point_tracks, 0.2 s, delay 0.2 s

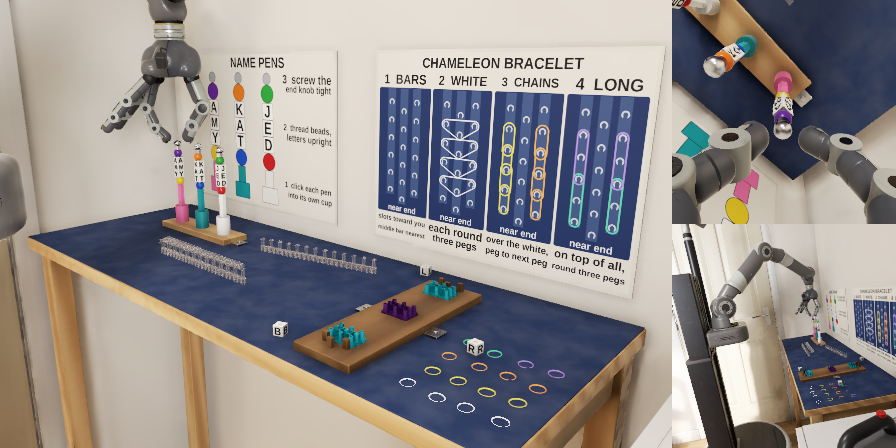R -319 -185 1216, 0 97 26, -100 0 -1, 21, tips 0 -23 176, 30 125 157, 0 21 178, -30 125 157. Base. Camera 336, 0 -97 -26
0: (171.1, 68.3, 1.185)
1: (185.6, 130.3, 1.216)
2: (164.9, 130.3, 1.216)
3: (0.000, -0.023, 0.176)
4: (0.030, 0.125, 0.157)
5: (0.000, 0.021, 0.178)
6: (-0.030, 0.125, 0.157)
base: (0.000, 0.000, 0.000)

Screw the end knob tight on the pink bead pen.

0: (171.4, 74.7, 1.187)
1: (185.9, 136.4, 1.219)
2: (165.3, 136.5, 1.218)
4: (0.030, 0.124, 0.158)
6: (-0.030, 0.124, 0.157)
